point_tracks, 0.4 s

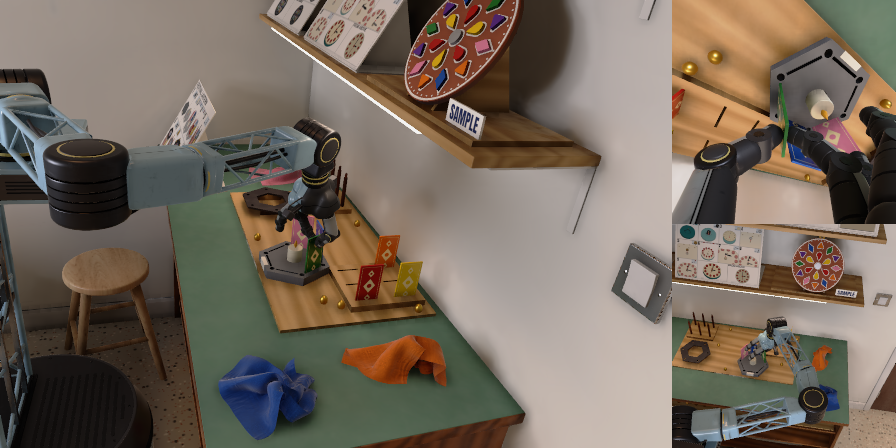R -48 32 1319, -2 73 69, -74 -47 48, 0, tips 0 -13 175, 30 94 176, 0 11 178, -30 95 176. Base. Camera 748, 12 -89 -45
0: (314.6, 198.8, 1.236)
1: (318.1, 238.4, 1.314)
2: (311.9, 234.4, 1.324)
3: (0.000, -0.013, 0.175)
4: (0.030, 0.094, 0.176)
5: (0.000, 0.011, 0.178)
6: (-0.030, 0.095, 0.176)
base: (0.000, 0.000, 0.000)

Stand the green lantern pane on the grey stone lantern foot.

0: (314.8, 198.4, 1.236)
1: (319.3, 238.9, 1.312)
2: (311.0, 233.3, 1.325)
3: (0.000, -0.018, 0.175)
4: (0.030, 0.100, 0.174)
5: (0.000, 0.017, 0.177)
6: (-0.030, 0.100, 0.173)
